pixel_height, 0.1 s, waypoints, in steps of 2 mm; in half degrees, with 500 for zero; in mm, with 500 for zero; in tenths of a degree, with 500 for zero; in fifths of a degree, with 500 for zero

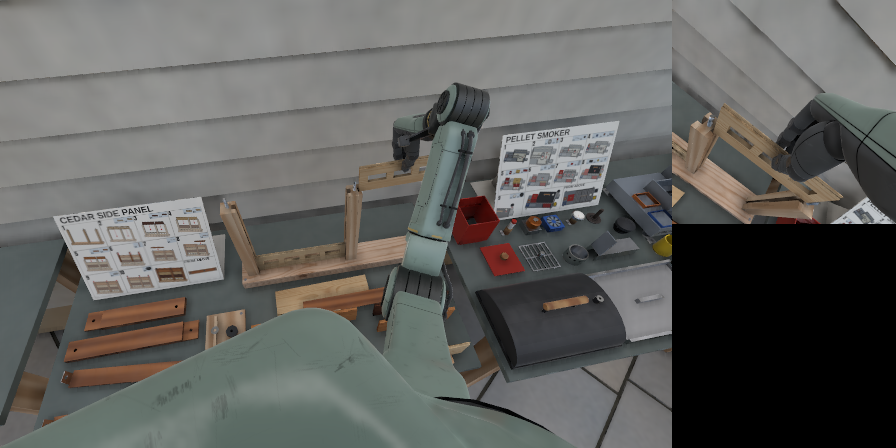R 170 565 608, 2 100 0, -29 0 96, 4, tips 20 42 149, 27 65 151, 6 65 149, -17 61 145. Base. Head 63 54. Camera 1696, 0 81 59, 100 0 0

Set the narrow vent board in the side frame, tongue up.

R401162564500500500496t499511497i500492497m499499500r500498499 E496500
